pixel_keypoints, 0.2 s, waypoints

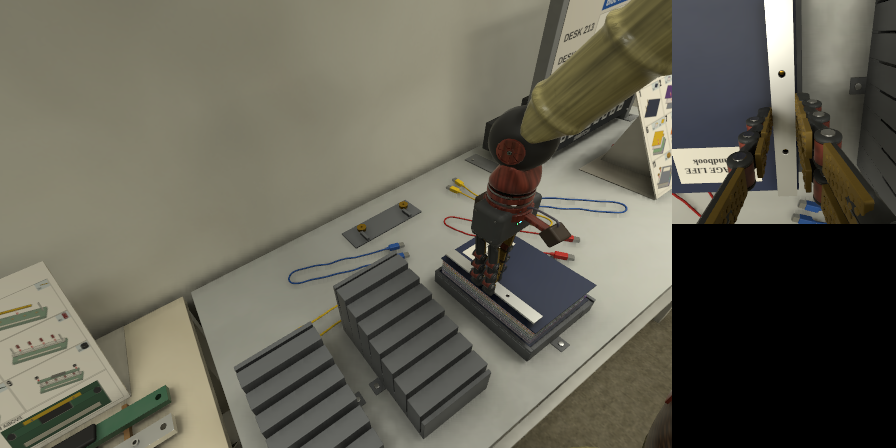R 282 94 626, 14 74 66, -85 43 -30, 21. Base. Camera 630, -15 -74 -65

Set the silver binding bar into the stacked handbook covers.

R663510511655576504647584515 B500500500
